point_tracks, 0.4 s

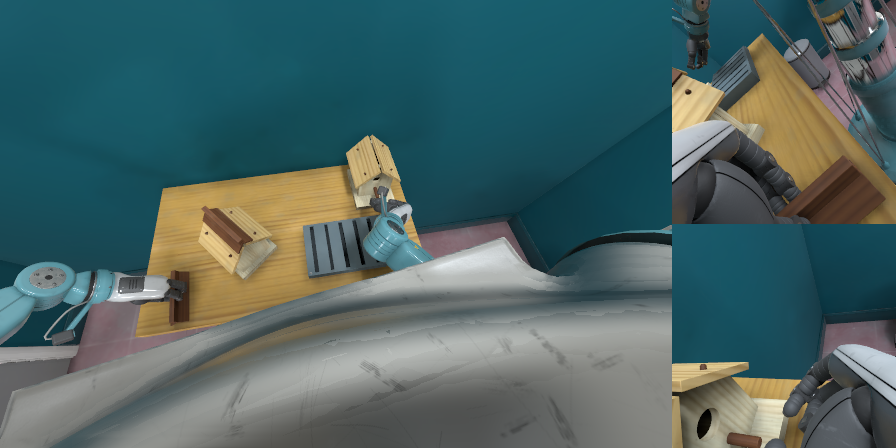R 132 -66 666, -33 -44 83, 93 2 38, 13, tips 17 27 106, 18 67 108, 6 44 74. L -409 183 597, 0 44 90, -96 24 -12, 9, tips 15 -32 125, 21 -56 126, 4 -56 126. Base. Camera 652, 0 -44 -90
0: (406.9, 217.3, 0.566)
1: (376.8, 199.1, 0.660)
2: (386.9, 199.7, 0.672)
3: (0.017, 0.027, 0.106)
4: (0.018, 0.067, 0.108)
5: (0.006, 0.044, 0.074)
10: (137.1, 286.1, 0.489)
11: (166.9, 297.1, 0.595)
12: (179.0, 293.9, 0.598)
13: (0.015, -0.032, 0.125)
14: (0.021, -0.056, 0.126)
15: (0.004, -0.056, 0.126)
base: (0.000, 0.000, 0.000)

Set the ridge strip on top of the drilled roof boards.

0: (406.9, 217.3, 0.566)
1: (376.8, 199.1, 0.660)
2: (386.8, 199.7, 0.672)
4: (0.018, 0.066, 0.108)
10: (125.3, 282.6, 0.461)
11: (160.7, 294.2, 0.568)
12: (169.4, 292.0, 0.570)
13: (0.017, -0.050, 0.119)
14: (0.021, -0.047, 0.121)
15: (0.004, -0.054, 0.123)
